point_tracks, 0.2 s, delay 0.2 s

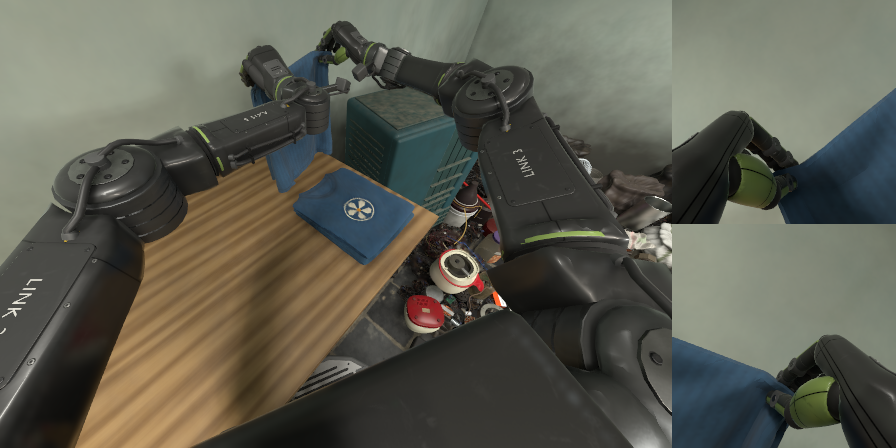R -37 -461 613, -67 -10 74, -36 -82 -44, 0, tips 22 41 124, 21 59 128, 3 53 127, -12 47 122, -28 49 109. L -169 -337 526, -49 -21 84, 38 82 42, 2, tips 13 -36 124, 22 -52 126, 4 -54 128, -13 -50 123, -28 -49 109. Base. Head -20 52. Camera 595, 0 -62 -79
0: (353.5, 31.3, 0.525)
1: (322.9, 58.7, 0.618)
2: (320.0, 50.3, 0.609)
3: (0.022, 0.041, 0.124)
4: (0.021, 0.059, 0.128)
5: (0.003, 0.053, 0.127)
6: (-0.012, 0.047, 0.122)
7: (-0.028, 0.049, 0.109)
10: (277.4, 58.3, 0.424)
11: (265.6, 84.5, 0.530)
12: (260.8, 74.2, 0.521)
13: (0.013, -0.036, 0.124)
14: (0.022, -0.052, 0.126)
15: (0.004, -0.054, 0.128)
16: (-0.013, -0.050, 0.123)
17: (-0.028, -0.049, 0.109)
base: (0.000, 0.000, 0.000)
head: (-0.352, 0.902)

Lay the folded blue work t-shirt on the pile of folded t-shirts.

0: (356.5, 42.6, 0.538)
1: (326.1, 68.7, 0.630)
2: (323.2, 60.7, 0.622)
3: (0.021, 0.081, 0.098)
4: (0.018, 0.025, 0.112)
5: (0.005, 0.037, 0.118)
7: (-0.028, 0.050, 0.109)
10: (282.0, 70.3, 0.435)
11: (270.0, 94.8, 0.542)
12: (265.6, 85.9, 0.534)
13: (0.022, -0.082, 0.097)
14: (0.018, -0.023, 0.111)
15: (0.005, -0.036, 0.118)
16: (-0.013, -0.048, 0.122)
17: (-0.028, -0.050, 0.109)
head: (-0.350, 0.902)
